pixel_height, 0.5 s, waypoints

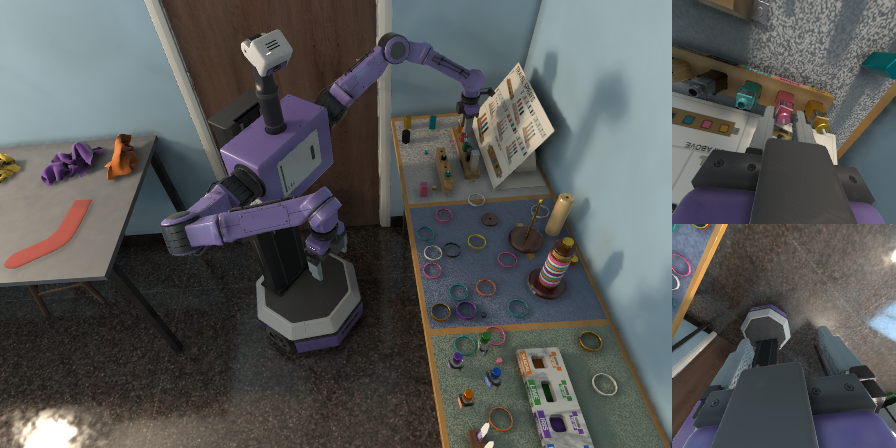R -99 949 670, 0 100 0, -59 0 -81, 94. L 419 1168 1444, 0 100 0, -14 0 99, 29. Base. Camera 1263, -7 77 64, 100 9 0

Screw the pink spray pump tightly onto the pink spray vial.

R329260313 L464126094500400500500 B500500500
